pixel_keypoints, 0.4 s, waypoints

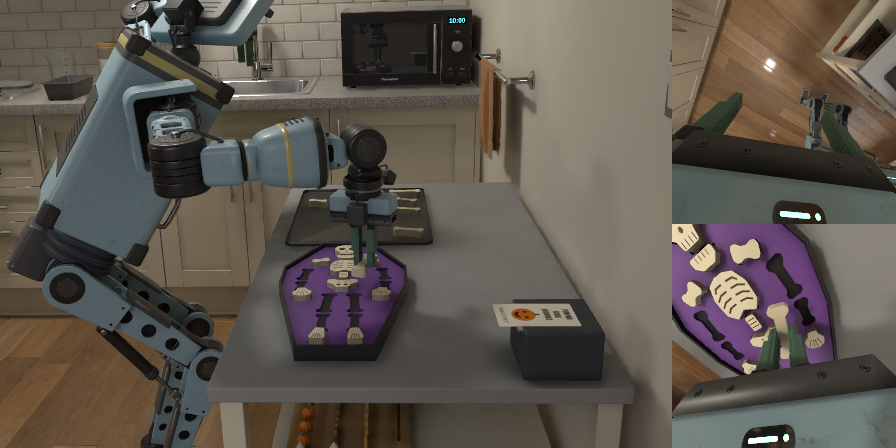R 52 63 1372, 3 95 31, 94 8 -34, 13. L -269 -487 2272, 3 95 31, 32 28 -91, 110. Base. Camera 555, -3 -95 -31

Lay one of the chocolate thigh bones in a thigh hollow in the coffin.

R516479451510579449525579456 L407193500 B500500500
